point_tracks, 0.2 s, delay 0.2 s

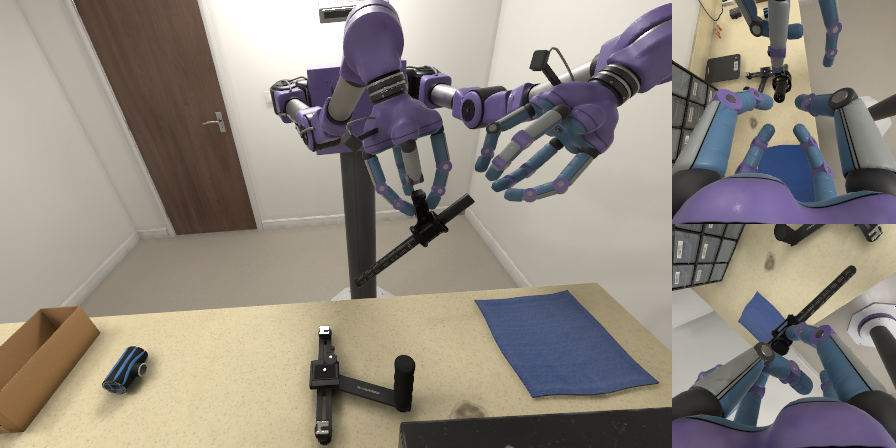R 147 -39 530, 34 89 30, 5 -33 94, 56, tips 0 34 121, 18 0 181, 0 109 179, -18 0 181. L 282 -80 518, -68 65 34, -47 -74 48, 50, tips 0 35 179, 34 0 178, 0 -34 178, -34 0 178. Camera 600, -8 -84 -53
0: (399.2, 134.4, 0.494)
1: (423.2, 207.1, 0.494)
2: (413.9, 195.7, 0.566)
3: (0.000, 0.034, 0.121)
4: (0.018, 0.000, 0.181)
5: (0.000, 0.109, 0.179)
6: (-0.018, 0.000, 0.181)
10: (563.8, 123.7, 0.478)
11: (484.1, 163.5, 0.535)
12: (513.7, 190.6, 0.501)
13: (0.000, 0.035, 0.179)
14: (0.034, 0.000, 0.178)
15: (0.000, -0.034, 0.178)
16: (-0.034, 0.000, 0.178)

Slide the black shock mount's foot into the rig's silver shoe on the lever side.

0: (395.4, 131.8, 0.496)
1: (421.4, 203.4, 0.484)
2: (412.1, 196.2, 0.558)
3: (0.000, 0.034, 0.122)
4: (0.003, 0.000, 0.173)
6: (-0.003, 0.000, 0.173)
10: (563.6, 123.7, 0.478)
11: (483.9, 163.4, 0.535)
12: (513.6, 190.6, 0.501)
14: (0.035, 0.000, 0.179)
15: (0.000, -0.035, 0.179)
16: (-0.035, 0.000, 0.179)
